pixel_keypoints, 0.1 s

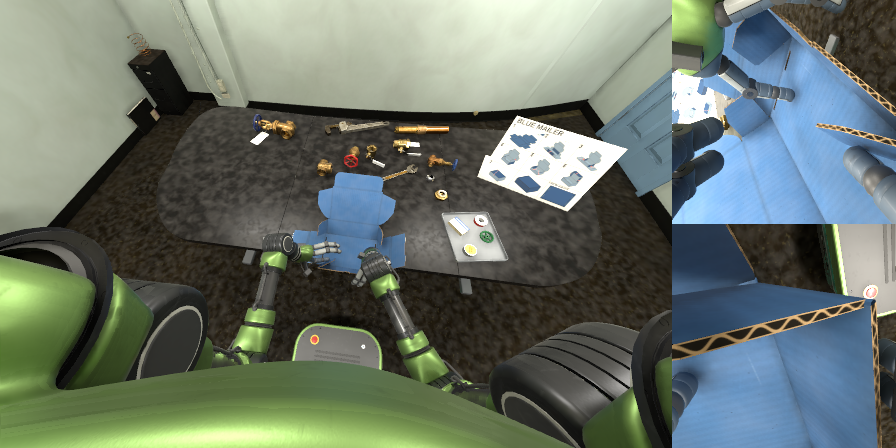R 101 181 908, -20 45 87, -33 81 -49, 111, tips 0 -65 145, 12 63 147, -12 63 147. L -18 117 862, 87 6 49, -44 53 72, 76, tips 0 47 145, 12 -46 147, -12 -46 147. Base. Camera 1645, 0 -50 -86

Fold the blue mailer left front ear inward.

R534551515527550508519586510t500505502i500500500m500500500 L460539510484548513496530504t500501501i500500500m500500500 B500500500
